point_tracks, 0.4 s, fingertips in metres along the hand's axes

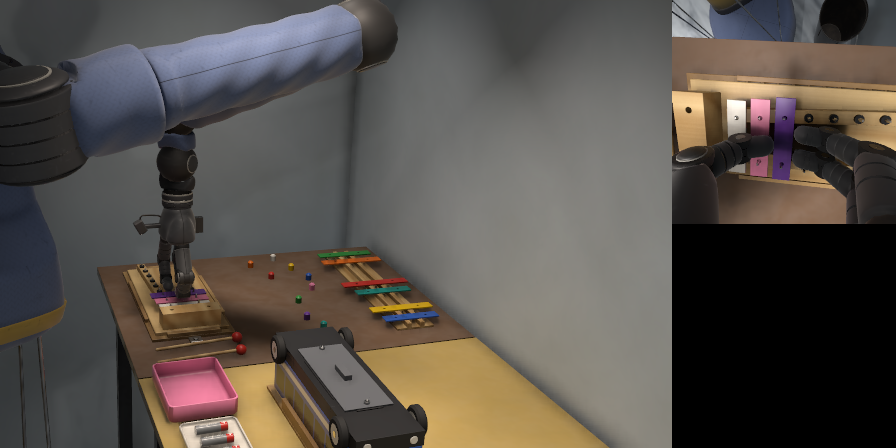R -314 136 1757, -4 97 25, -37 -24 90, 22, tips 0 -23 159, 15 21 161, -15 21 160. Base. Camera 719, 6 -95 -31
0: (176.7, 233.2, 1.728)
1: (179.4, 294.7, 1.739)
2: (174.9, 288.2, 1.776)
3 thumb: (0.000, -0.023, 0.159)
4 index: (0.015, 0.021, 0.161)
5 middle: (-0.015, 0.021, 0.160)
base: (0.000, 0.000, 0.000)

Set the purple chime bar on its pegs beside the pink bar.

0: (178.6, 226.5, 1.724)
1: (181.5, 288.5, 1.733)
2: (176.7, 281.6, 1.774)
3 thumb: (0.000, -0.026, 0.160)
4 index: (0.015, 0.022, 0.161)
5 middle: (-0.015, 0.022, 0.160)
